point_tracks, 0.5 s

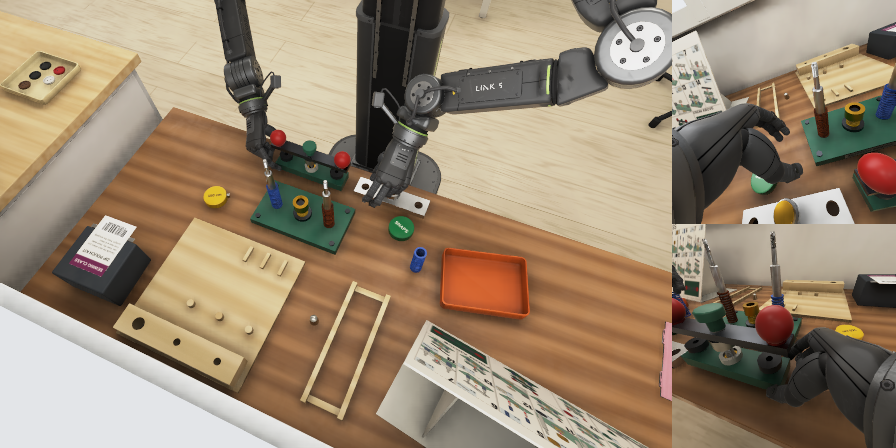R -123 -150 972, 64 59 49, -41 80 -44, 22, tips 12 16 104, 12 63 105, 5 37 53, -8 35 47, -18 35 43. L 71 -72 831, -34 41 85, 21 -84 49, 41, tips 13 -14 104, 20 -68 105, 5 -67 106, -8 -34 55, -18 -33 50. Base. Camera 798, -3 -48 -87
0: (242.6, 120.8, 0.912)
1: (285.6, 151.1, 0.981)
2: (277.2, 164.5, 0.962)
3: (0.012, 0.016, 0.104)
4: (0.012, 0.063, 0.105)
5: (0.005, 0.037, 0.053)
6: (-0.008, 0.035, 0.047)
7: (-0.018, 0.035, 0.043)
10: (399.2, 153.0, 0.729)
11: (373.4, 174.4, 0.846)
12: (368.1, 199.4, 0.816)
13: (0.013, -0.014, 0.104)
14: (0.020, -0.068, 0.105)
15: (0.005, -0.067, 0.106)
16: (-0.008, -0.034, 0.055)
17: (-0.018, -0.033, 0.050)
base: (0.000, 0.000, 0.000)

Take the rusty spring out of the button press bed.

0: (242.4, 120.5, 0.912)
1: (284.0, 153.2, 0.977)
2: (278.6, 161.9, 0.965)
3: (0.016, 0.053, 0.089)
4: (0.018, 0.026, 0.089)
6: (-0.008, 0.036, 0.047)
10: (387.9, 174.1, 0.740)
11: (344.3, 187.2, 0.838)
12: (343.6, 216.0, 0.806)
13: (0.013, -0.010, 0.104)
14: (0.020, -0.069, 0.105)
15: (0.005, -0.069, 0.105)
17: (-0.018, -0.032, 0.050)
